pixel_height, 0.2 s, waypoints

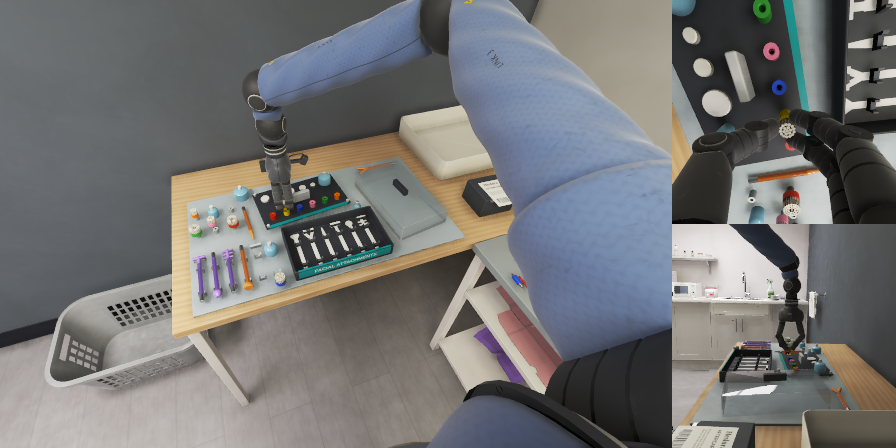R -160 682 738, 1 100 -1, 17 -1 -99, 8, tips 0 -16 176, 15 15 178, -15 14 178. Camera 758, 0 73 68, 100 0 0

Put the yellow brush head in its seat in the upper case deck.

R284202069500500500492t500505498i500496499m500496499
